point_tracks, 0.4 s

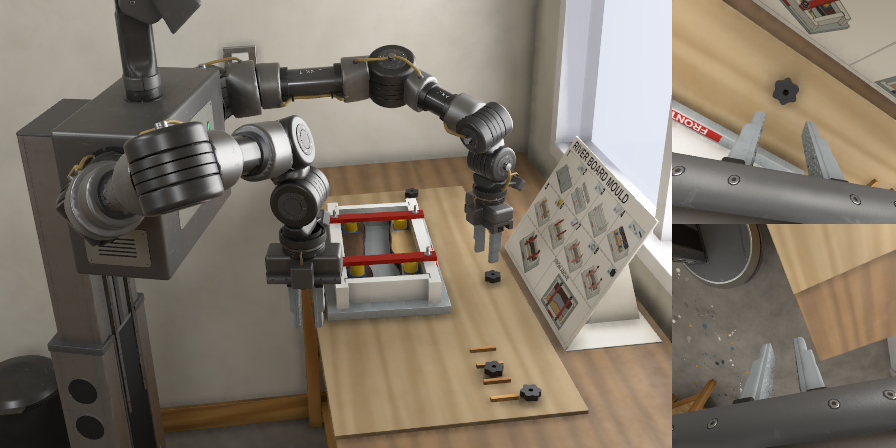R -43 145 1415, 4 89 45, 100 -1 -8, 23. L 315 58 1923, 3 89 46, 42 40 -81, 42. Base. Camera 1904, -4 -89 -45
0: (302.6, 248.4, 1.361)
1: (293.2, 316.8, 1.416)
2: (320.9, 316.8, 1.413)
10: (488.2, 198.9, 1.868)
11: (493.8, 257.0, 1.898)
12: (477.4, 244.3, 1.948)
base: (0.000, 0.000, 0.000)

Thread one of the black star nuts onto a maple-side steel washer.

0: (302.1, 247.5, 1.362)
1: (292.8, 315.9, 1.418)
2: (320.5, 315.9, 1.414)
10: (490.3, 202.0, 1.877)
11: (496.1, 259.7, 1.907)
12: (479.8, 247.1, 1.957)
